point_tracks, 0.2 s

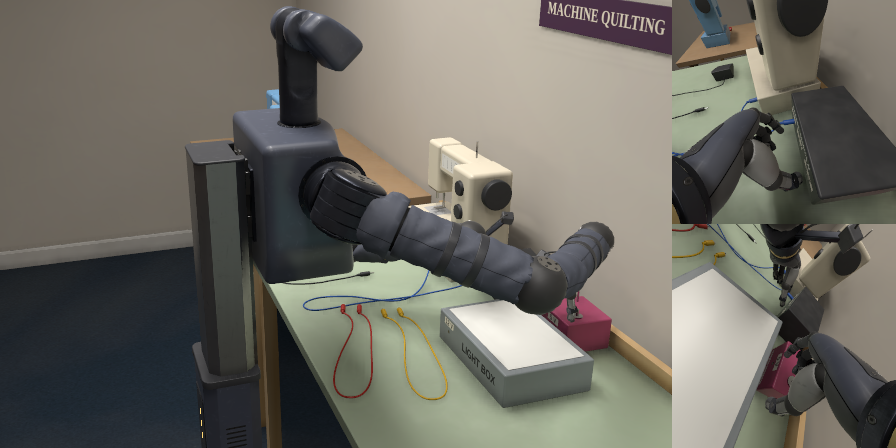R 483 178 1684, 10 92 38, -23 -35 91, 48, tips 15 4 124, 15 89 125, 6 44 74, -10 40 66, -21 39 60. L 371 131 1906, 49 75 45, 30 34 -89, 46, tips 15 -5 124, 15 -89 124, 6 -43 74, -10 -40 66, -21 -39 60. Base. Camera 894, -1 -93 -36
0: (559.7, 255.1, 1.639)
1: (567.4, 312.8, 1.653)
2: (551.9, 298.8, 1.715)
3: (0.015, 0.004, 0.124)
4: (0.015, 0.089, 0.125)
5: (0.006, 0.044, 0.074)
6: (-0.010, 0.040, 0.066)
7: (-0.021, 0.039, 0.060)
10: (467.3, 240.5, 1.852)
11: (494.0, 282.4, 1.877)
12: (481.2, 271.4, 1.936)
13: (0.015, -0.005, 0.124)
14: (0.015, -0.089, 0.124)
15: (0.006, -0.043, 0.074)
16: (-0.010, -0.040, 0.066)
17: (-0.021, -0.039, 0.060)
base: (0.000, 0.000, 0.000)

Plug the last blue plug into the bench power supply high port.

0: (559.0, 260.1, 1.636)
1: (568.7, 317.0, 1.652)
2: (551.2, 303.1, 1.713)
7: (-0.021, 0.039, 0.059)
10: (467.2, 240.5, 1.853)
11: (494.0, 282.5, 1.877)
12: (481.0, 271.3, 1.937)
13: (0.015, -0.004, 0.124)
15: (0.007, -0.043, 0.073)
16: (-0.010, -0.040, 0.065)
